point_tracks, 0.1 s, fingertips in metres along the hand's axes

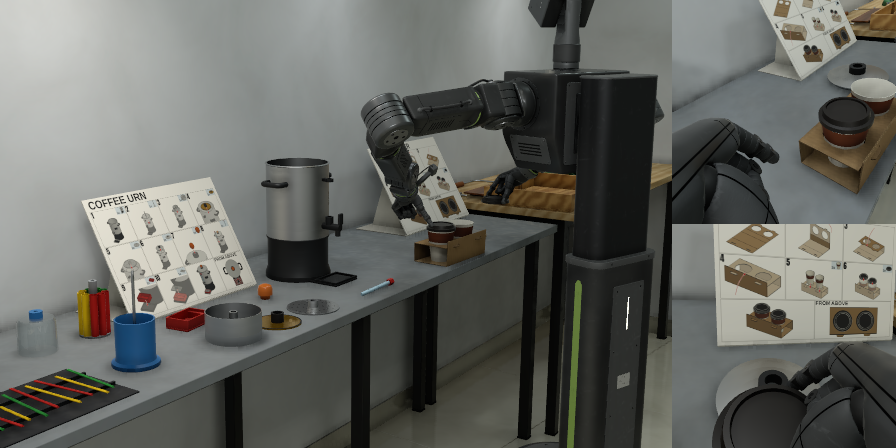R 478 -76 2861, -49 87 -4, -40 -18 90, 54, tips 13 -6 104, 13 84 105, 5 38 53, -8 36 47, -18 35 43. L 221 -11 2476, 50 78 37, 38 19 -90, 61, tips 13 11 103, 13 -90 104, 5 -36 62, -9 -34 56, -18 -32 50. Base. Camera 641, 0 -98 -20
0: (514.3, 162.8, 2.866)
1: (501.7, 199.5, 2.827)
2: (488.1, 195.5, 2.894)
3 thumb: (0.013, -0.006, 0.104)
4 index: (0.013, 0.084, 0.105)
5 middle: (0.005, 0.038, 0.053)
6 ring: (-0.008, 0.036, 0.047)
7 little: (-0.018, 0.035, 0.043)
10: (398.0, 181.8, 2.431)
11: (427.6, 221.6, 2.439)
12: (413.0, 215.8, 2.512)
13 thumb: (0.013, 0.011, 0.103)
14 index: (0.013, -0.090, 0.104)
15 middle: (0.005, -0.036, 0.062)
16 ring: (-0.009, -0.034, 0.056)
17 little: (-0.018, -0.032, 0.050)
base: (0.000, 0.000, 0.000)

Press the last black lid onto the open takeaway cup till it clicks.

0: (503.8, 163.6, 2.826)
1: (493.8, 200.8, 2.785)
2: (479.7, 198.0, 2.832)
3 thumb: (0.013, 0.006, 0.106)
4 index: (0.013, 0.071, 0.107)
7 little: (-0.018, 0.034, 0.043)
10: (398.0, 181.8, 2.431)
11: (427.5, 221.5, 2.439)
12: (413.0, 215.8, 2.512)
14 index: (0.013, -0.089, 0.104)
16 ring: (-0.008, -0.033, 0.056)
17 little: (-0.017, -0.032, 0.050)
